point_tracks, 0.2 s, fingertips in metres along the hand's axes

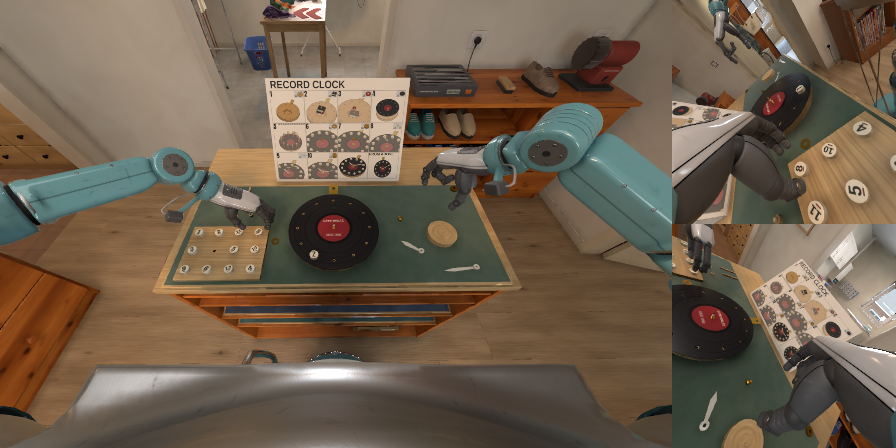R 234 -72 509, 0 57 82, -51 -71 49, 47, tips 15 5 124, 15 89 124, 6 43 74. L -217 2 596, 0 58 82, -99 11 -7, 48, tips 15 -15 125, 24 -78 126, 6 -78 125. Base. Head 0 55. Camera 552, 0 -57 -82
0: (462.5, 146.6, 0.411)
1: (448.9, 201.2, 0.493)
2: (427.2, 182.4, 0.526)
3 thumb: (0.015, 0.005, 0.124)
4 index: (0.015, 0.089, 0.124)
5 middle: (0.006, 0.043, 0.074)
10: (237.3, 192.8, 0.498)
11: (240.5, 225.1, 0.594)
12: (266.5, 222.3, 0.599)
13 thumb: (0.015, -0.015, 0.125)
14 index: (0.024, -0.078, 0.126)
15 middle: (0.006, -0.078, 0.125)
base: (0.000, 0.000, 0.000)
head: (-0.001, 0.959)

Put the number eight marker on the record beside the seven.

0: (462.4, 146.7, 0.411)
1: (448.8, 201.2, 0.493)
2: (427.2, 182.5, 0.526)
5 middle: (0.006, 0.044, 0.075)
10: (238.6, 195.2, 0.505)
11: (242.9, 226.6, 0.601)
12: (265.9, 224.1, 0.605)
13 thumb: (0.015, -0.020, 0.125)
14 index: (0.024, -0.073, 0.126)
15 middle: (0.006, -0.073, 0.125)
head: (-0.004, 0.960)
